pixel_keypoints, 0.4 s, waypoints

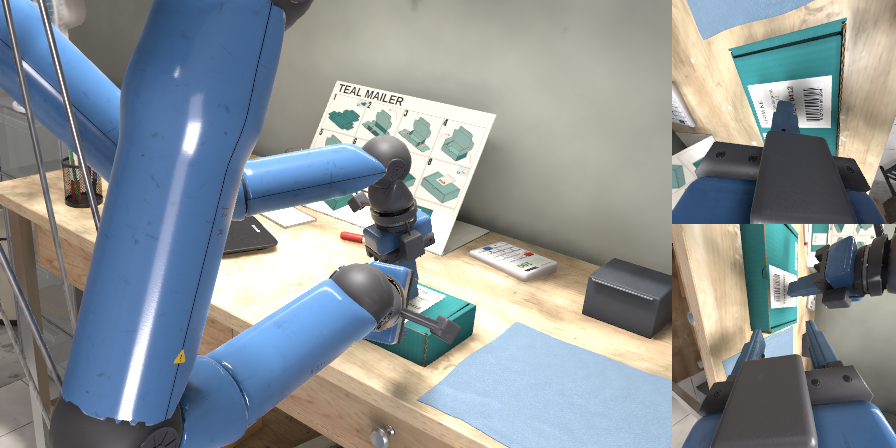R 90 113 1027, 29 15 95, 21 -97 9, 60. L 114 102 1173, 20 85 48, -87 38 -32, 0. Base. Camera 597, 5 -93 -37

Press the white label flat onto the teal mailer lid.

R543615499 L546514484552617484565608485 B500500500
